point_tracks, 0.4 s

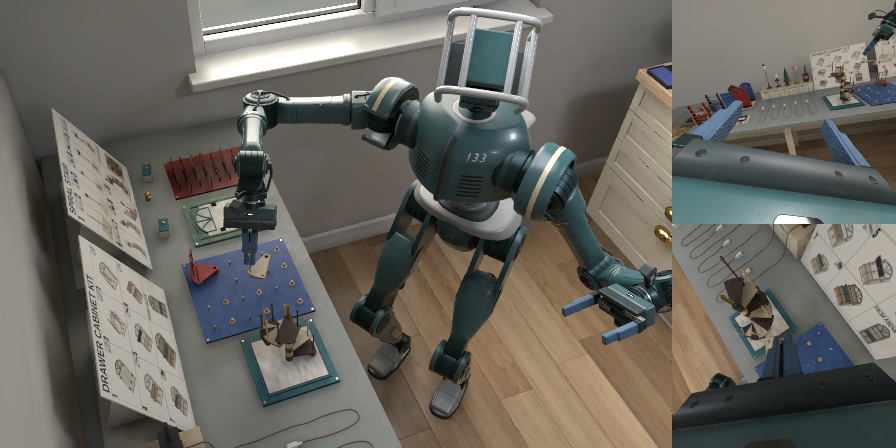R -191 77 1521, -5 97 23, -100 -4 -1, 2. L 506 200 1385, -91 32 -25, -36 -34 87, 110. Base. Camera 1411, 4 -69 -73
0: (249.6, 204.6, 1.494)
1: (253.8, 258.0, 1.521)
2: (243.6, 257.6, 1.521)
10: (634.5, 301.9, 1.415)
11: (565.6, 308.3, 1.441)
12: (609.3, 338.2, 1.328)
base: (0.000, 0.000, 0.000)

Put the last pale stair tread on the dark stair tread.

0: (249.3, 209.1, 1.438)
1: (262.5, 262.7, 1.469)
2: (253.3, 264.5, 1.465)
10: (634.6, 301.9, 1.415)
11: (565.6, 308.3, 1.441)
12: (609.3, 338.2, 1.328)
